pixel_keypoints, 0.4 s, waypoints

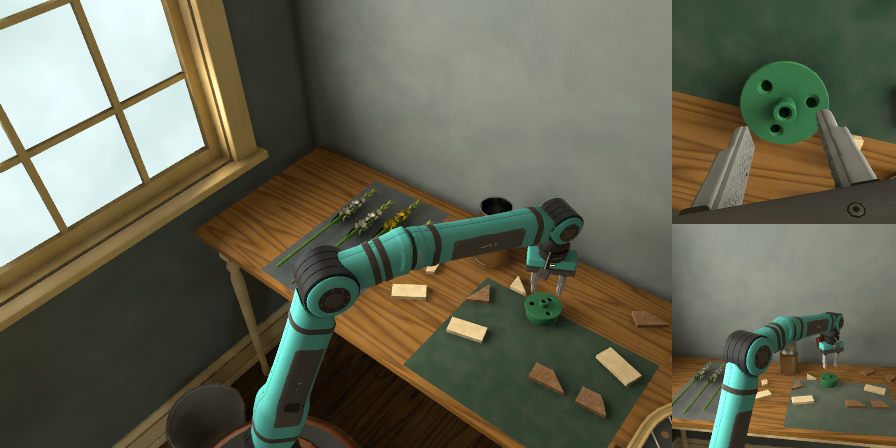R 526 161 1511, 11 75 66, -96 -10 27, 49. Camera 1281, -11 -75 -66

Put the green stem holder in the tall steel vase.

R712557515720609514692604514
